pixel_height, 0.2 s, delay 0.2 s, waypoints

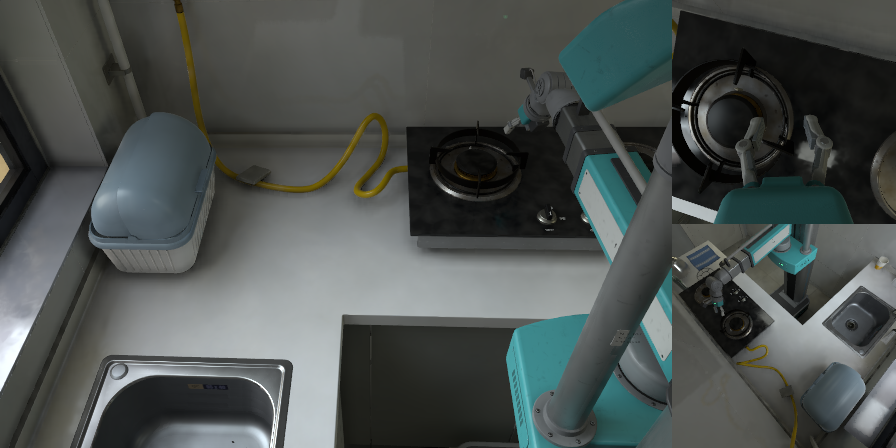R 400 912 1173, -17 87 46, 97 5 26, 44. Camera 1106, -3 72 69, 100 4 0

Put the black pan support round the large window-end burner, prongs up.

R520118221497500500500
